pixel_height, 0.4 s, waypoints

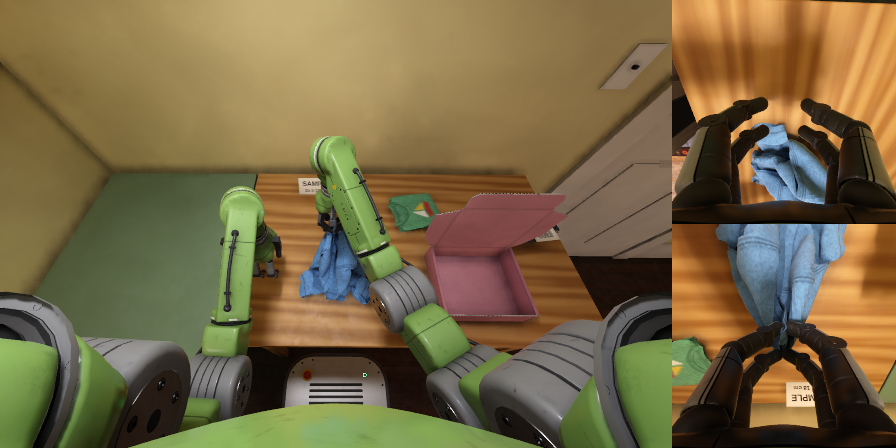R -4 613 393, 1 100 -1, -100 1 0, 0, tips 18 -7 148, 18 8 148, -18 5 148, -18 -10 148. L -182 653 290, 0 100 0, 0 0 100, 35, tips 18 26 146, 18 -26 147, -18 -26 146, -18 26 147. Base. Head 0 57. Camera 758, 0 84 54, 100 0 0

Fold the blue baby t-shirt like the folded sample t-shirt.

R334217119502500500500t500533479i500456467m500458468r500542470 L270262105500500500499t500500500i500500500m500500500r500500500 B500500500 E500500
